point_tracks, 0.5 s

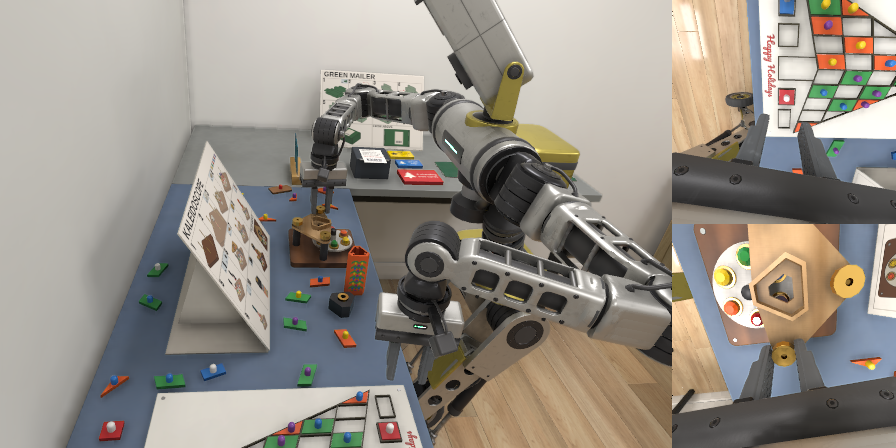R -40 -41 1257, -9 86 50, -97 4 -24, 24. L 103 214 703, -8 87 49, -99 -12 3, 35. Base. Camera 675, 9 -87 -49
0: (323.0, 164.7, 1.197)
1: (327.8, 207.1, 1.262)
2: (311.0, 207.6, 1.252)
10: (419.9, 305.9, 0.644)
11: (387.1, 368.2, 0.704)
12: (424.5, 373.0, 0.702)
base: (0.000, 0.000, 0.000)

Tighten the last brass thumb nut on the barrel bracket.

0: (322.9, 164.7, 1.197)
1: (330.6, 207.0, 1.264)
2: (308.2, 207.7, 1.250)
10: (419.9, 305.7, 0.644)
11: (387.1, 368.1, 0.704)
12: (424.5, 372.9, 0.702)
